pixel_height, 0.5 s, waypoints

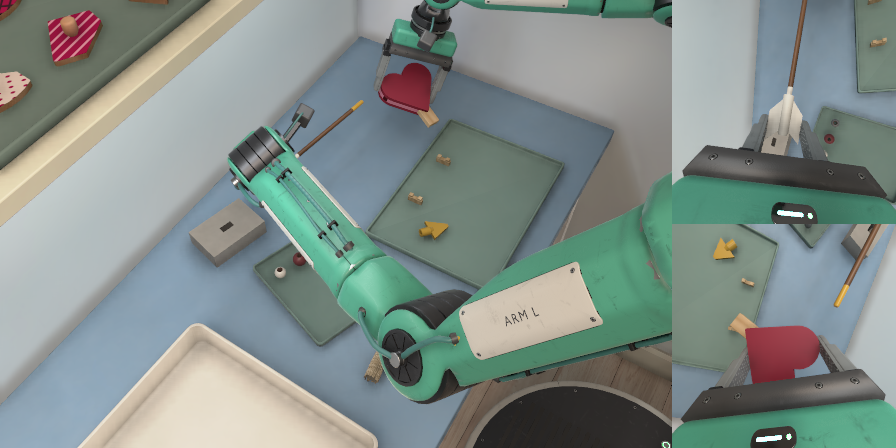R 100 864 983, -28 94 -18, -96 -28 5, 93. L -128 850 767, -3 80 60, 67 46 -58, 45. Base. Camera 1033, -3 79 61, 100 3 0

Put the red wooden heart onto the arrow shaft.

R385081186508477501490 L274173183500500500490 B500500500
